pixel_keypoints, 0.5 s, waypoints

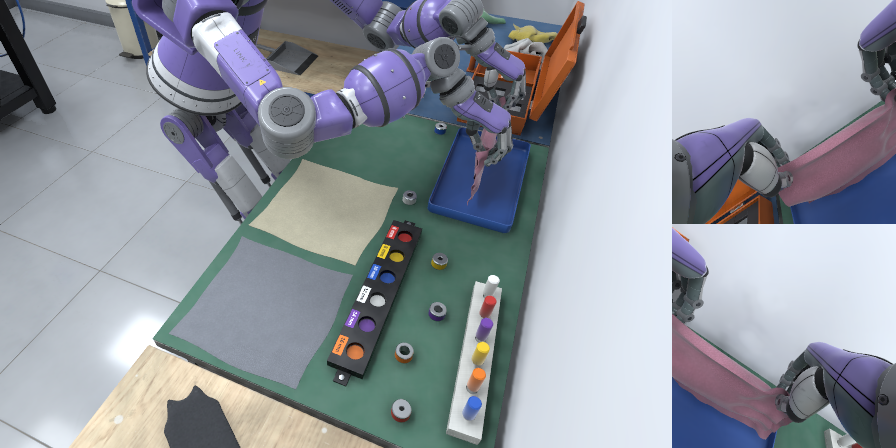R 301 -143 933, 12 72 69, 91 19 -36, 1, tips 16 42 121, 21 57 124, 4 59 124, -12 56 122. L 374 -269 1053, 13 71 69, -91 -19 37, 0, tips 15 -41 123, 21 -55 125, 4 -57 124, -13 -52 122. Base. Camera 731, 0 -68 -73

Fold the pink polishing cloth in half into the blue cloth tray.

R655313500644391499651394502t500502499i500498499m500500499r500500500 L670247500658322500667323500t500495498i499504498m500500500r500500500 B500500500
